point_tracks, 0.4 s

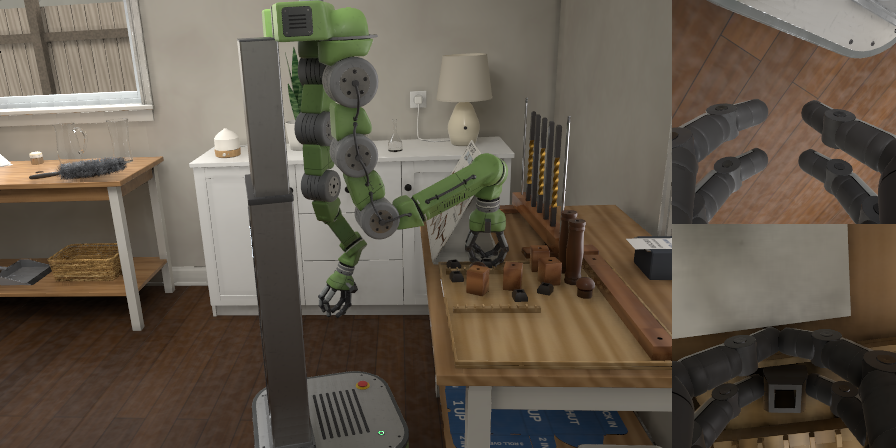R 405 93 1618, 8 90 42, 98 1 -21, 0, tips 18 -7 141, 18 3 139, -18 20 145, -18 -20 145. L -16 304 2089, -30 93 22, -83 -13 -55, 20, tips 18 18 146, 18 -18 146, -18 -18 146, -18 18 146. Base. Camera 1402, -5 -95 -31
0: (486.4, 217.3, 1.567)
1: (481.3, 257.6, 1.620)
2: (489.0, 257.7, 1.616)
3: (0.018, -0.007, 0.141)
4: (0.018, 0.003, 0.139)
5: (-0.018, 0.020, 0.145)
6: (-0.018, -0.020, 0.145)
10: (340.7, 279.0, 2.062)
11: (325.5, 309.9, 2.078)
12: (335.1, 310.6, 2.100)
13: (0.018, 0.018, 0.146)
14: (0.018, -0.018, 0.146)
15: (-0.018, -0.018, 0.146)
16: (-0.018, 0.018, 0.146)
base: (0.000, 0.000, 0.000)

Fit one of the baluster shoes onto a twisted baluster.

0: (486.4, 215.8, 1.565)
1: (476.9, 256.0, 1.620)
2: (493.3, 256.4, 1.611)
3: (0.018, -0.020, 0.147)
4: (0.018, 0.020, 0.147)
5: (-0.018, 0.018, 0.147)
6: (-0.018, -0.018, 0.147)
10: (340.7, 279.0, 2.062)
11: (325.5, 309.9, 2.078)
12: (335.2, 310.5, 2.100)
15: (-0.018, -0.019, 0.147)
16: (-0.018, 0.019, 0.147)
